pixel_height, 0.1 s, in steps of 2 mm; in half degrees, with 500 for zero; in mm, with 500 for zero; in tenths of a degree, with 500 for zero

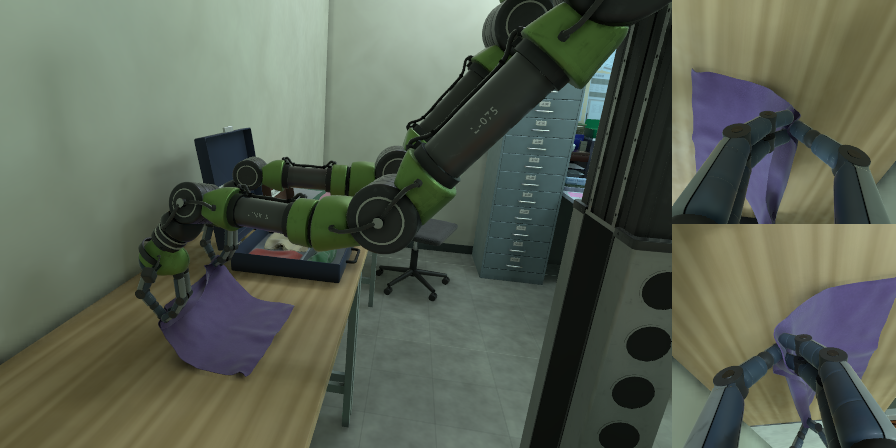R -276 424 967, -7 98 -19, 96 1 -28, 0, tips 0 -6 145, 12 3 147, -12 0 146. L -304 430 719, 0 100 0, -100 0 6, 0, tips 0 15 143, 12 1 145, -12 2 144. Base. Camera 1356, 1 31 95, 100 -5 0

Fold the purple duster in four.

R215256469500500500501t500531480i500475485m500477486 L165309466500500501500t500476487i500520488m500517489 B500500500
